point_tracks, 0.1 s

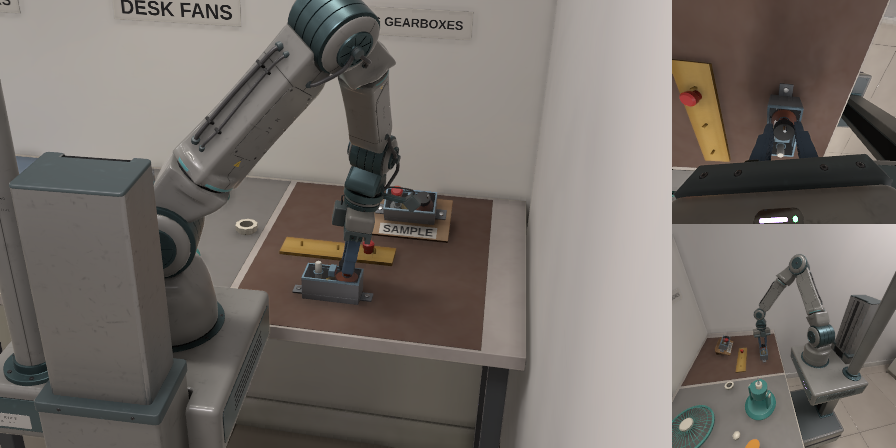R 23 69 1505, -18 86 48, -1 48 -87, 29. Base. Camera 856, 0 -88 -48
0: (360.3, 203.2, 1.448)
1: (347.4, 253.8, 1.526)
2: (347.5, 267.8, 1.484)
base: (0.000, 0.000, 0.000)

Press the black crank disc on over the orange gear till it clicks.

0: (360.2, 203.2, 1.448)
1: (347.4, 257.7, 1.514)
2: (347.4, 263.5, 1.497)
base: (0.000, 0.000, -0.001)
